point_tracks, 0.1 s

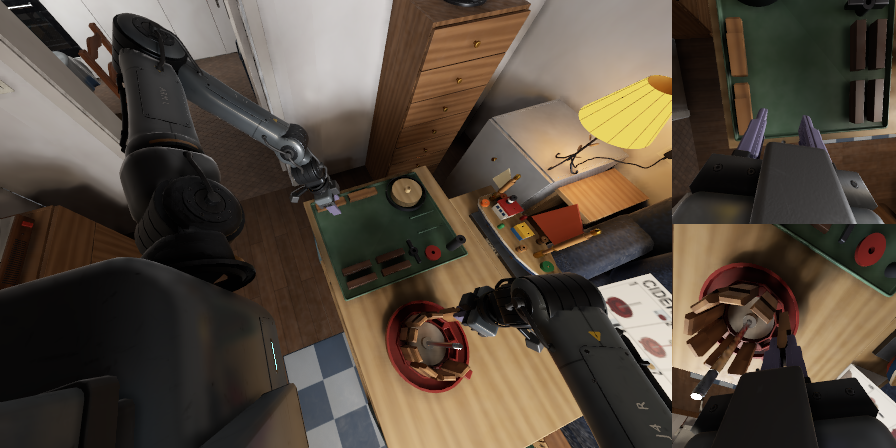R 328 234 584, -1 44 90, 56 -75 36, 11. L -2 -67 776, 37 38 85, 10 89 -44, 47. Base. Camera 824, 0 -44 -90
0: (489.9, 308.8, 0.476)
1: (458.8, 318.3, 0.578)
2: (463.1, 307.7, 0.589)
10: (319.7, 185.8, 0.674)
11: (335.4, 212.2, 0.761)
12: (333.5, 195.7, 0.791)
base: (0.000, 0.000, 0.000)

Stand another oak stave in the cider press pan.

0: (484.4, 315.0, 0.487)
1: (455.5, 321.4, 0.591)
2: (458.5, 314.7, 0.598)
10: (321.7, 175.1, 0.704)
11: (330.6, 202.5, 0.798)
12: (326.3, 187.4, 0.827)
